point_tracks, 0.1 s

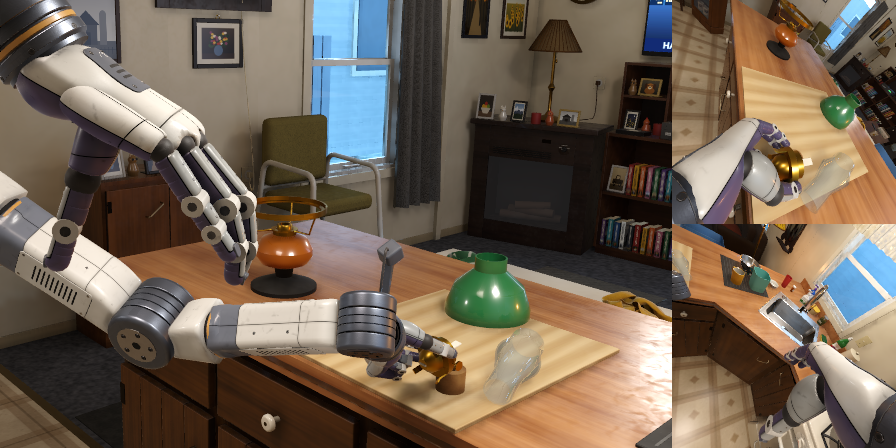R -124 21 526, -3 97 25, 100 3 3, 96, tips 15 -12 123, 21 106 124, 4 106 125, -13 107 122, -28 104 102. L 134 181 1134, 79 33 51, 57 -10 -82, 52, tips 15 -12 124, 24 -77 125, 6 -80 125, -10 -41 57, -21 -41 52. Base. Camera 1449, 3 -97 -25
0: (142.2, 69.8, 0.496)
1: (58.4, 252.5, 0.524)
2: (235.5, 256.7, 0.528)
3: (0.015, -0.012, 0.123)
4: (0.021, 0.106, 0.124)
5: (0.004, 0.106, 0.125)
6: (-0.013, 0.107, 0.122)
7: (-0.028, 0.104, 0.102)
10: (364.3, 327.9, 1.073)
11: (446.9, 351.0, 1.105)
12: (413.2, 349.5, 1.163)
13: (0.015, -0.012, 0.124)
14: (0.024, -0.077, 0.125)
15: (0.006, -0.080, 0.125)
16: (-0.010, -0.041, 0.057)
17: (-0.021, -0.041, 0.052)
base: (0.000, 0.000, 0.000)

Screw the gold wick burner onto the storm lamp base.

0: (141.9, 69.7, 0.496)
1: (58.1, 252.4, 0.525)
2: (235.2, 256.6, 0.528)
10: (363.7, 311.5, 1.093)
11: (439.7, 341.8, 1.128)
12: (414.5, 338.2, 1.176)
13: (0.017, -0.041, 0.119)
14: (0.022, -0.062, 0.122)
15: (0.006, -0.065, 0.122)
16: (-0.011, -0.042, 0.057)
17: (-0.022, -0.042, 0.050)
